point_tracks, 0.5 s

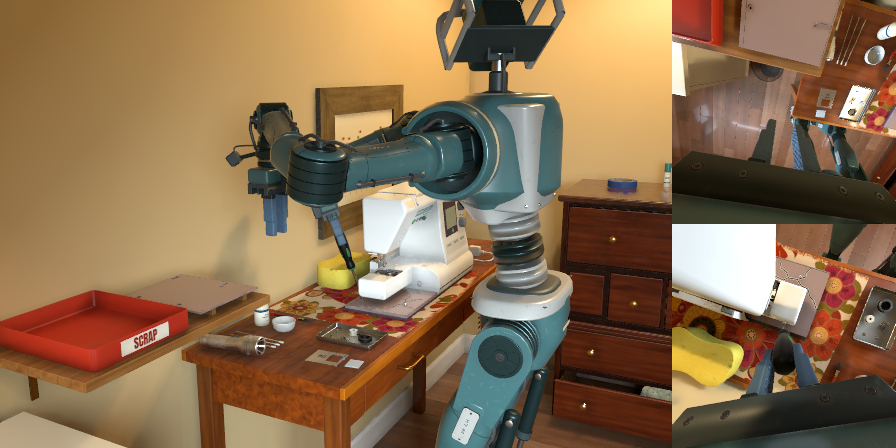R 14 40 1862, 35 91 22, 4 22 -98, 25. L -115 8 1324, 1 98 21, 51 -19 84, 23. Base. Camera 1382, -2 -98 -21
0: (324.8, 197.2, 1.836)
1: (339.8, 235.8, 1.884)
2: (340.5, 239.8, 1.840)
10: (273.5, 165.2, 1.299)
11: (281.8, 224.8, 1.343)
12: (268.9, 229.1, 1.306)
base: (0.000, 0.000, 0.000)

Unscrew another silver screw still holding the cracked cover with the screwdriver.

0: (324.7, 195.3, 1.836)
1: (337.9, 235.9, 1.871)
2: (341.3, 236.3, 1.853)
10: (273.6, 165.2, 1.299)
11: (281.9, 224.8, 1.343)
12: (268.9, 229.1, 1.306)
